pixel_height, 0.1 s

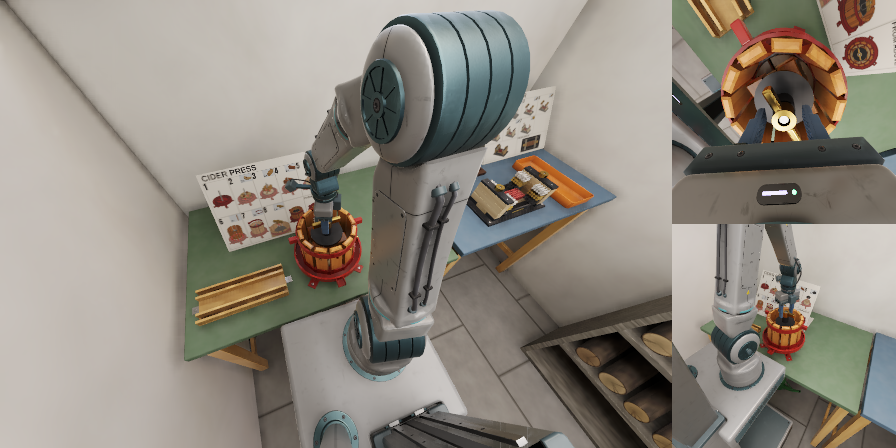R -30 549 420, 1 100 0, 5 0 100, 51. Base. Camera 763, 0 80 60, 100 0 0

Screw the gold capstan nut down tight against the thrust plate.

R325220220500500500500
